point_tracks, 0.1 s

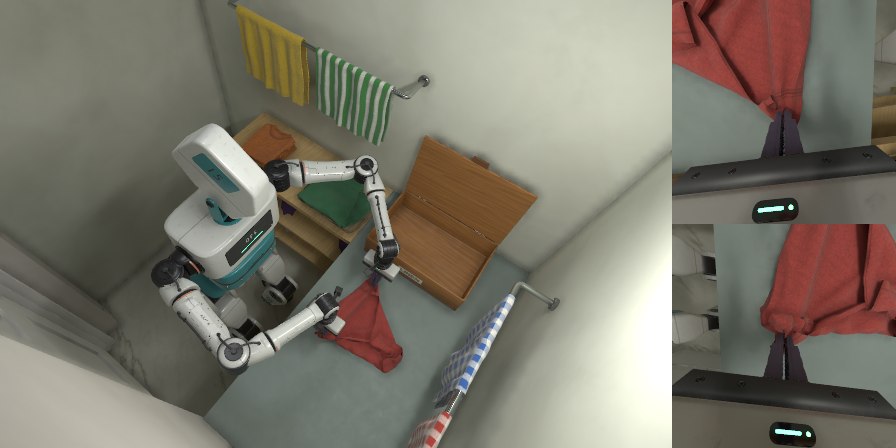R -43 383 1435, -6 52 85, 80 54 -27, 5. L 148 230 1567, -11 56 82, -80 -54 27, 3. Base. Camera 2303, 5 -51 -86
0: (324.2, 319.0, 1.333)
1: (320.2, 327.7, 1.438)
2: (325.6, 331.8, 1.431)
10: (378.9, 267.3, 1.468)
11: (370.4, 280.0, 1.570)
12: (375.3, 283.4, 1.564)
base: (0.000, 0.000, 0.000)

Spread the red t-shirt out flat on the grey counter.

0: (320.7, 326.0, 1.328)
1: (316.4, 335.3, 1.431)
2: (321.3, 339.0, 1.425)
10: (378.9, 267.3, 1.468)
11: (370.6, 280.0, 1.570)
12: (375.2, 283.3, 1.564)
